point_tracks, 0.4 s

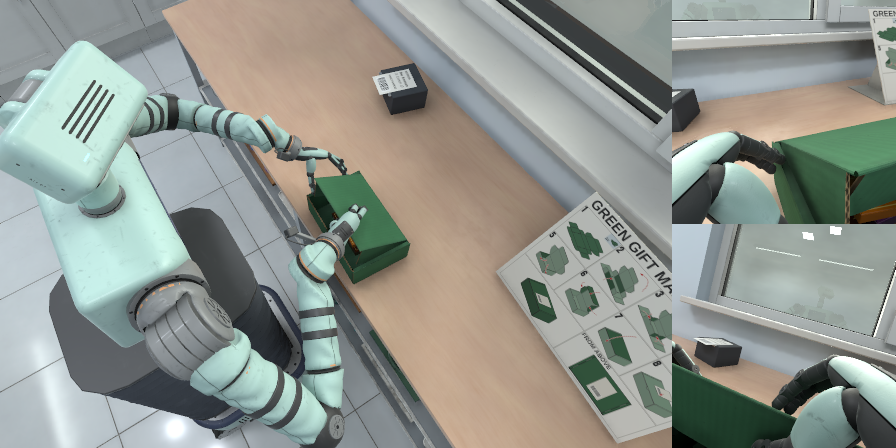R 24 -20 1019, 2 -23 97, 79 -59 -15, 31, tips 13 17 104, 18 57 104, 4 65 104. L -18 -108 1121, 37 85 37, -85 47 -24, 81, tips 18 9 104, 19 -88 105, 3 -89 105. Base. Camera 1021, -4 -47 -88
0: (345.3, 226.7, 0.902)
1: (336.6, 221.1, 1.023)
2: (354.0, 208.1, 1.015)
3: (0.013, 0.017, 0.104)
4: (0.018, 0.057, 0.104)
5: (0.004, 0.065, 0.104)
10: (310.0, 137.8, 1.077)
11: (311.2, 189.9, 1.109)
12: (344.5, 172.5, 1.134)
13: (0.018, 0.009, 0.104)
14: (0.019, -0.088, 0.105)
15: (0.003, -0.089, 0.105)
base: (0.000, 0.000, 0.000)

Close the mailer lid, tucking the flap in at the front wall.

0: (341.5, 232.8, 0.916)
1: (331.4, 227.8, 1.037)
2: (349.9, 214.5, 1.031)
3: (0.013, 0.015, 0.104)
4: (0.018, 0.061, 0.105)
5: (0.003, 0.064, 0.106)
10: (310.9, 139.0, 1.079)
11: (311.7, 190.8, 1.112)
12: (345.0, 173.6, 1.136)
13: (0.013, 0.009, 0.103)
14: (0.018, -0.088, 0.104)
